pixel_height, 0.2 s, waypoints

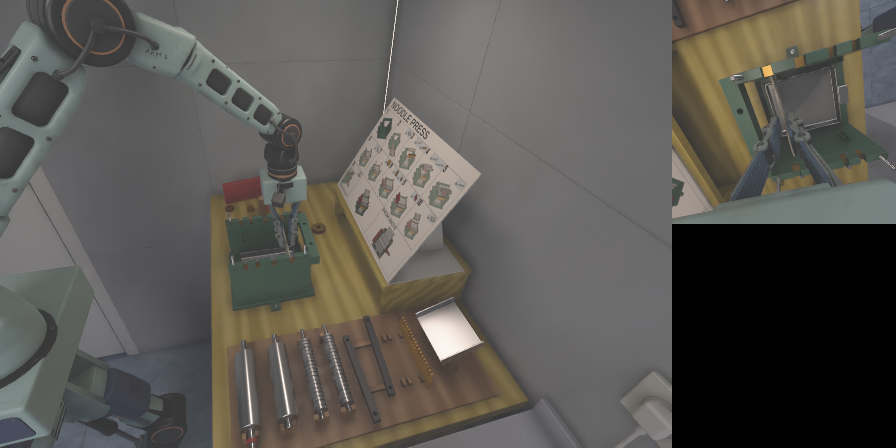R -100 579 677, 0 100 -1, -96 0 -27, 13. Base. Camera 700, 3 62 79, 100 -4 0

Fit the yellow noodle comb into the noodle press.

R296226171500501500500 B500500500
